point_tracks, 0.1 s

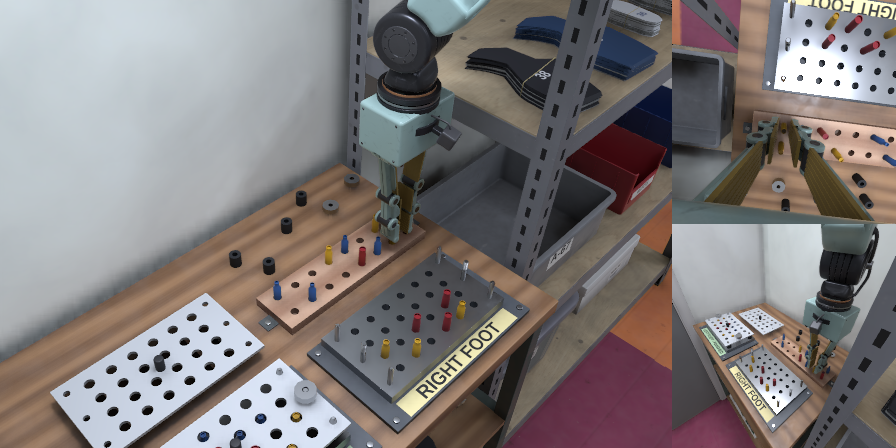R 101 -3 1147, -1 74 67, -72 46 -52, 20. Base. Camera 1688, 1 -74 -68
0: (401.2, 163.2, 1.067)
1: (404.0, 215.9, 1.157)
2: (387.9, 227.0, 1.137)
base: (0.000, 0.000, 0.000)

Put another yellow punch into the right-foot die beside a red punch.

0: (401.9, 169.0, 1.071)
1: (404.0, 220.5, 1.163)
2: (388.0, 231.7, 1.142)
